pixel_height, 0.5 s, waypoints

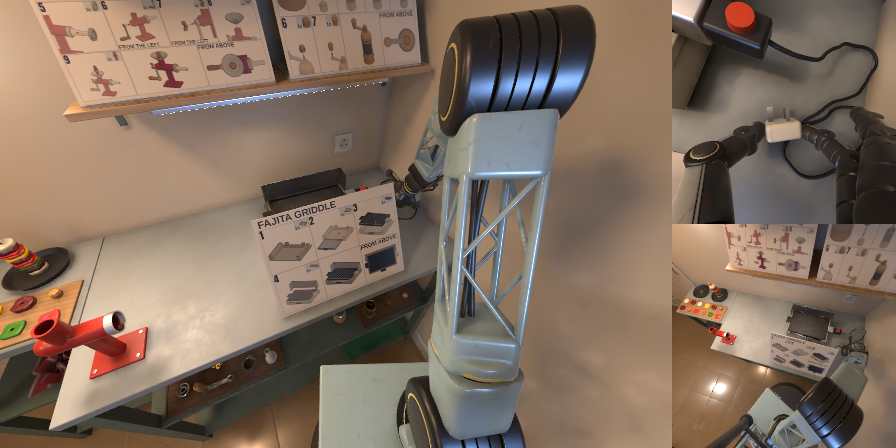R 222 661 734, -17 89 43, 80 -13 58, 43, tips 0 -35 175, 30 95 176, 0 31 177, -30 95 176. Base. Camera 703, 0 72 69, 100 0 0

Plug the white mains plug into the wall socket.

R390207036526492518485t500508499i500500500m500488498 B500500500
